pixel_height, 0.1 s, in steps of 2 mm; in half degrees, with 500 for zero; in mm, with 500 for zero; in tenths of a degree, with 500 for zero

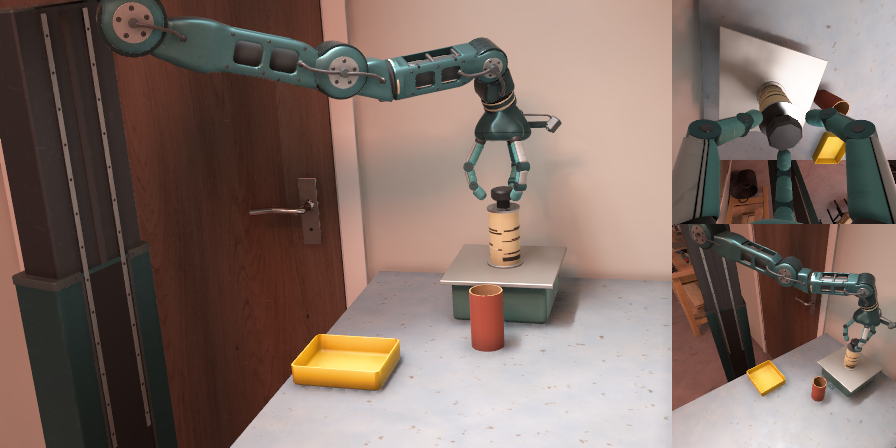R 264 469 1702, -6 98 -21, -56 -21 -80, 59, tips 0 -38 153, 33 19 153, -33 19 152. Base. Camera 1570, -2 28 96, 100 8 0

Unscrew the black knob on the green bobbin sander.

R501190551500500500499t500500500i501500500m500500501 B500500500
